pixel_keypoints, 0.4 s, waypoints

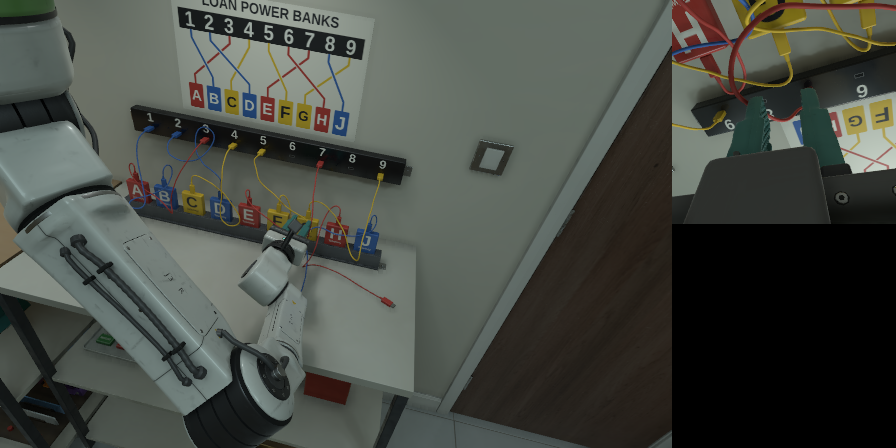R -89 1 904, 25 -49 83, -93 -37 6, 27. Base. Camera 1549, 13 -81 -58

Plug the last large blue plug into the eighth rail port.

R426543487466512472454490462 B500500500
